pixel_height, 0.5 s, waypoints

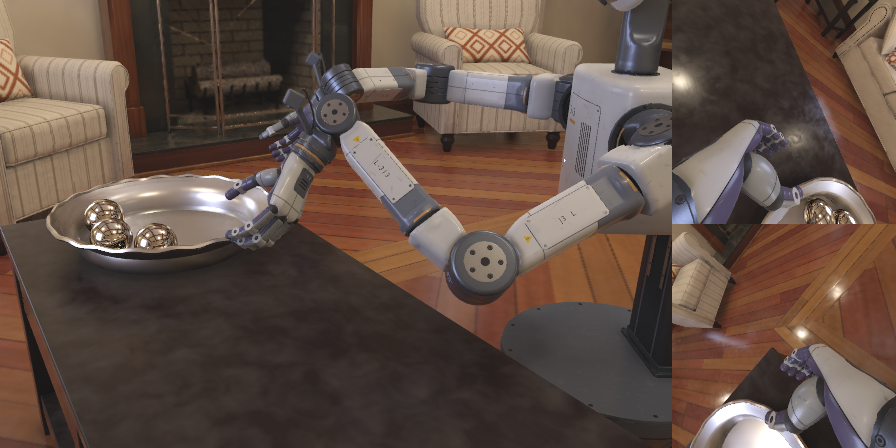R -145 359 1437, -89 44 -11, 19 58 79, 63, tips 15 8 124, 21 86 125, 4 86 126, -13 86 122, -28 88 109. L -159 358 967, -88 44 16, -15 -58 80, 62, tips 15 -8 124, 21 -86 125, 4 -85 125, -13 -86 122, -27 -88 109. Base. Camera 502, 0 36 93, 100 -1 0

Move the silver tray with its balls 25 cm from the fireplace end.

R271140144500500500501t500500500i500500500m500500500r500500500 L235212145500500500499t500500500i500500500m500500500r500500500 B500500500
